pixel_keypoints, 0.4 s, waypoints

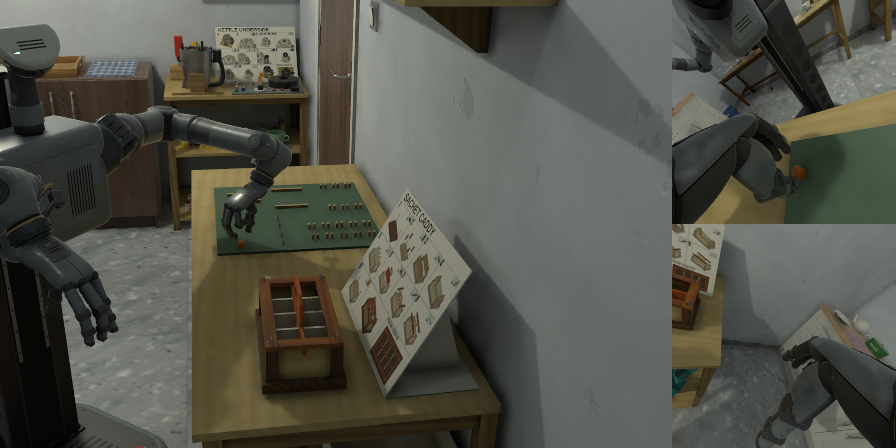R -399 145 1153, -2 91 40, 87 22 -44, 96, tips 17 -13 122, 29 106 123, 6 107 125, -18 107 121. L -254 16 1981, -2 91 40, 77 -24 58, 31, tips 16 -23 123, 26 -71 125, 6 -71 125, -13 -40 66. Base. Camera 879, 2 -91 -40

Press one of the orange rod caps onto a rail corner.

R234534500 L403461507414519508395527505t500500500i500500500m500500500r500500500 B500500500
